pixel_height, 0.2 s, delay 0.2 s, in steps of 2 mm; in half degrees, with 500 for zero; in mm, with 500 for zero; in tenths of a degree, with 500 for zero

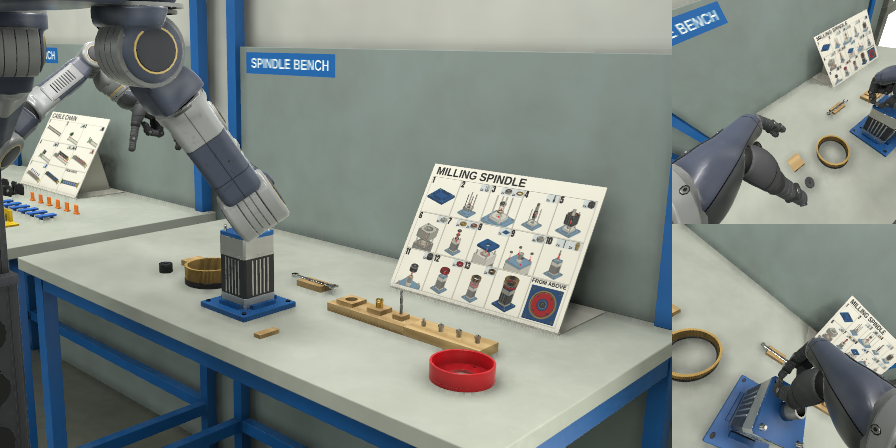R -176 355 1606, 1 100 3, 70 -2 71, 2, tips 16 36 124, 16 60 126, 7 45 63, -10 43 56, -22 41 51. L -413 232 1823, 17 94 -30, -86 0 -51, 96, tips 15 8 124, 24 -102 126, 6 -102 125, -10 -40 66, -21 -40 59. Base. Camera 1382, 0 22 98, 100 -1 0

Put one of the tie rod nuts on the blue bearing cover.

R248218513500500500514t499488500i499506499m500499509r500498508l501498507 L155144575500500500499t500500500i500501500m500499500r500499499l499500500 B500500500
